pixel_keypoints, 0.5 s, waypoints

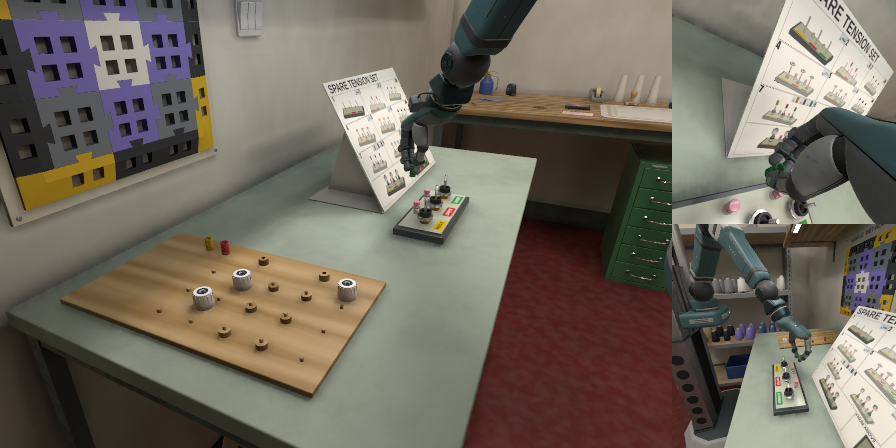R 160 -119 881, 0 91 42, -34 -39 86, 5, tips 15 37 124, 24 57 125, 6 56 125. Base. Camera 375, 0 -91 -42

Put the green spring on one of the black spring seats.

R615318558610405558607401552t500505498i499498499m500497499 B500500500
